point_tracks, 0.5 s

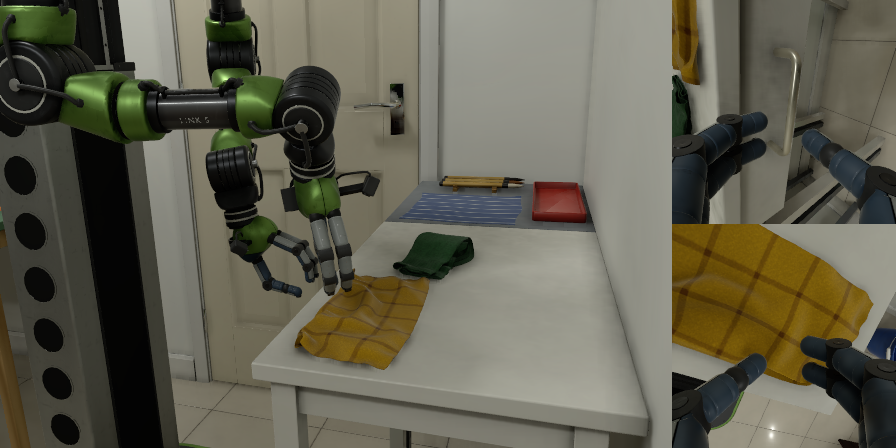R -2 74 806, 20 98 8, 19 4 -98, 26, tips 0 -22 145, 12 21 146, -12 21 146. L -61 102 1067, 74 67 -6, -60 70 40, 27, tips 0 23 145, 12 -21 147, -12 -21 146. Base. Camera 1154, -4 -96 -27
0: (315.3, 190.4, 0.797)
1: (330.1, 275.9, 0.829)
2: (336.4, 280.4, 0.783)
3: (0.000, -0.022, 0.145)
4: (0.012, 0.021, 0.146)
5: (-0.012, 0.021, 0.146)
10: (251.5, 235.0, 1.074)
11: (293.4, 288.7, 1.077)
12: (308.5, 271.4, 1.058)
13: (0.000, 0.023, 0.145)
14: (0.012, -0.021, 0.147)
15: (-0.012, -0.021, 0.146)
base: (0.000, 0.000, 0.000)

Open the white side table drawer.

0: (360.3, 171.5, 0.799)
1: (366.4, 252.2, 0.851)
2: (357.4, 262.5, 0.808)
3: (0.000, -0.023, 0.146)
5: (-0.012, 0.022, 0.146)
10: (249.8, 240.3, 1.076)
11: (292.0, 293.7, 1.078)
12: (306.9, 276.3, 1.059)
13: (0.000, 0.023, 0.146)
14: (0.012, -0.022, 0.147)
15: (-0.012, -0.022, 0.146)
